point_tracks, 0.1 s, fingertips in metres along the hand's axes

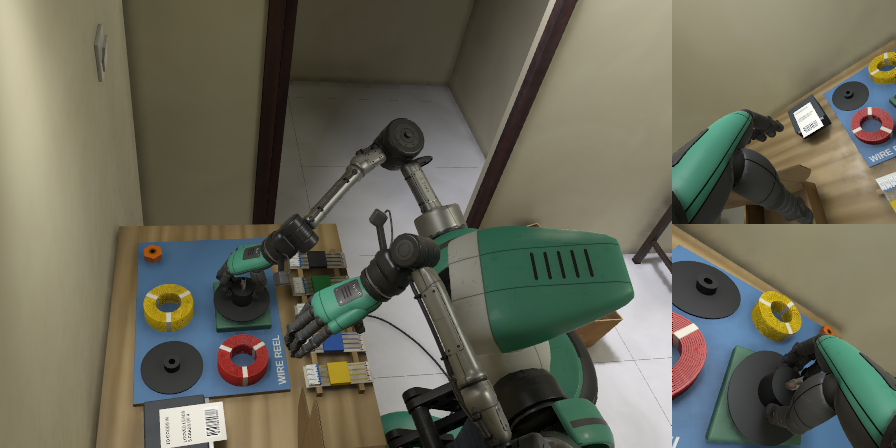R -205 148 1367, -14 70 70, -99 -17 -4, 40, tips 15 19 124, 21 74 125, 4 74 125, -12 68 122, -28 70 109. L -16 178 1021, -15 71 69, 95 -9 29, 96, tips 15 12 123, 21 -106 124, 4 -106 125, -13 -107 122, -28 -104 102. Base. Camera 1154, 15 -71 -69
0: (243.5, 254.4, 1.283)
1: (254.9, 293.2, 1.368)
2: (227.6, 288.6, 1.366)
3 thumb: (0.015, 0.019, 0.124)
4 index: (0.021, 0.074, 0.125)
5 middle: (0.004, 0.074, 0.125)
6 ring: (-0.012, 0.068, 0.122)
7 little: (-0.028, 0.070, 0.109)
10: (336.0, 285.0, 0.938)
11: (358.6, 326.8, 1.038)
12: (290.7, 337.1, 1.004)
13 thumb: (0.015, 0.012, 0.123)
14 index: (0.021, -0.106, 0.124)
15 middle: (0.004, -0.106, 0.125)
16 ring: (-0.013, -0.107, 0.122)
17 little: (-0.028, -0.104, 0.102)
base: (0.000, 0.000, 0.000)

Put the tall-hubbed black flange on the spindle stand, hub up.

0: (243.3, 254.5, 1.283)
1: (262.9, 294.6, 1.369)
2: (219.3, 287.5, 1.366)
3 thumb: (0.016, -0.006, 0.123)
4 index: (0.021, 0.104, 0.120)
5 middle: (0.004, 0.096, 0.122)
6 ring: (-0.013, 0.090, 0.121)
7 little: (-0.029, 0.082, 0.108)
10: (335.8, 285.0, 0.938)
11: (358.4, 326.7, 1.038)
12: (290.5, 337.0, 1.004)
